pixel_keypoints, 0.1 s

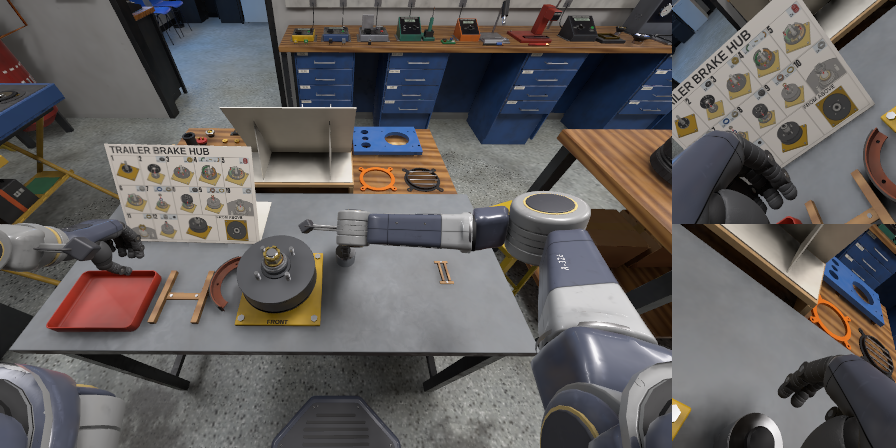R 30 55 728, 0 65 76, 9 -76 64, 76, tips 15 2 124, 23 92 126, 6 92 125, -10 40 66, -21 39 59. L -411 74 512, -1 64 77, 0 77 -64, 22, tips 15 -28 124, 21 -65 126, 4 -66 125, -13 -66 122, -28 -68 109. Base. Head 0 50. Camera 677, 0 -64 -77

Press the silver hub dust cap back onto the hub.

R511488510508552505510509512t500499500i500500500m500500500r500500500l500500500 L251496500t501500500i500500500m500500500r500500500l500500500 B500500500
